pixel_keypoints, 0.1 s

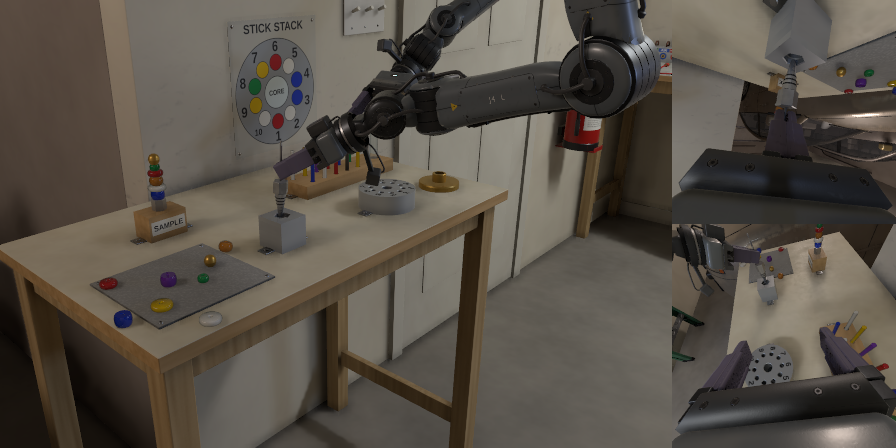R 74 -221 1346, -56 75 -34, -73 -25 64, 94. L -91 -96 1118, -84 39 37, -23 37 -90, 3. Base. Camera 469, -1 -93 -37

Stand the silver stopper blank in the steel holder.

R564285500 L505395510446442512449437507
